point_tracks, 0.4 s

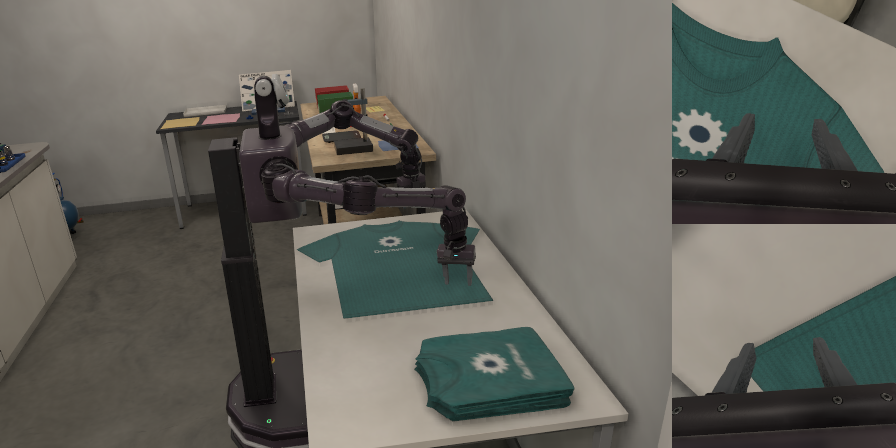R 386 178 1813, 15 89 43, -93 -2 37, 60. L 316 -86 2397, 7 91 42, 93 -22 30, 60. Base. Camera 1048, -7 -91 -41
0: (454.9, 246.4, 1.761)
1: (470.1, 280.1, 1.798)
2: (444.6, 278.8, 1.828)
10: (410.0, 175.5, 2.347)
11: (419.0, 200.5, 2.410)
12: (402.1, 204.5, 2.385)
base: (0.000, 0.000, 0.000)

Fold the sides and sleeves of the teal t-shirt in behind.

0: (458.3, 250.0, 1.792)
1: (470.5, 282.3, 1.839)
2: (447.0, 283.3, 1.848)
10: (413.1, 180.5, 2.370)
11: (421.9, 205.9, 2.426)
12: (405.2, 208.5, 2.414)
